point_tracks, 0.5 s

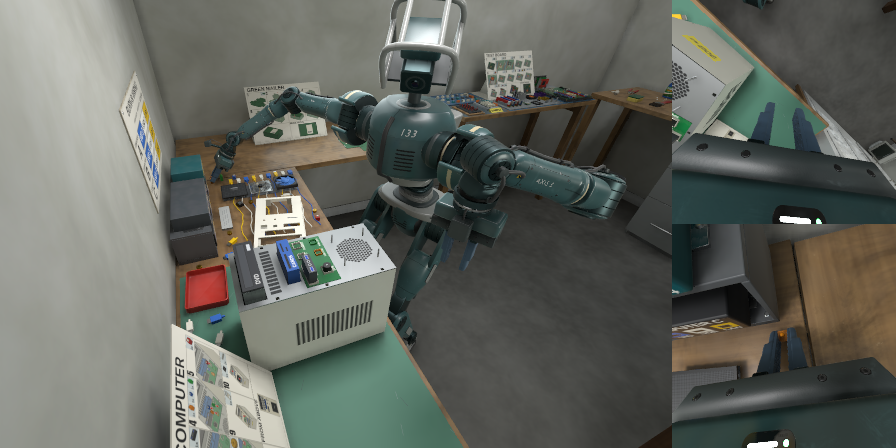R -546 -202 1464, -56 78 29, -41 -56 72, 11. L 229 67 635, -2 79 61, 78 39 -48, 27. Base. Camera 759, 2 -80 -60
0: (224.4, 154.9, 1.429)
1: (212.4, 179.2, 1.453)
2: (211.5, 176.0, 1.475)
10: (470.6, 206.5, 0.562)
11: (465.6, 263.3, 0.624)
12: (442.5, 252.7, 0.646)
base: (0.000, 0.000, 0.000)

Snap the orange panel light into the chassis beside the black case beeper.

0: (222.4, 145.4, 1.400)
1: (210.1, 169.8, 1.428)
2: (209.5, 167.8, 1.442)
10: (470.6, 206.5, 0.562)
11: (465.6, 263.3, 0.624)
12: (442.4, 252.6, 0.646)
